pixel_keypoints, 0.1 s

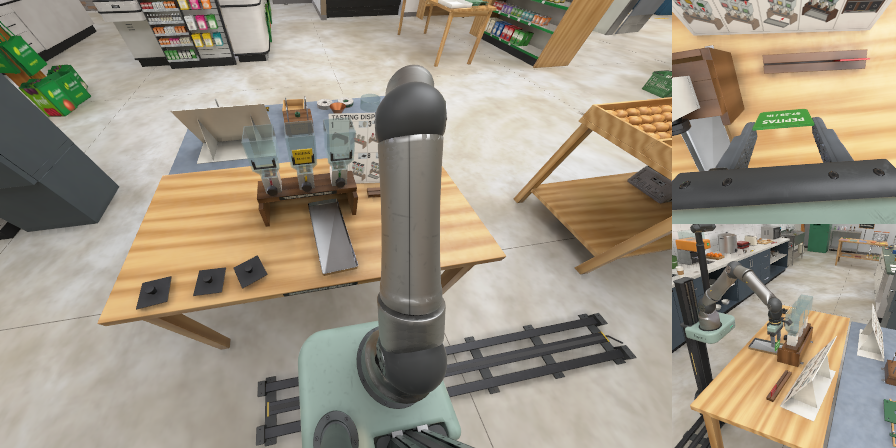R 197 -229 791, 0 55 83, 99 -9 7, 63. Base. Camera 740, 0 -60 -80

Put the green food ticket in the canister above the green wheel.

R557342436538394443559392444
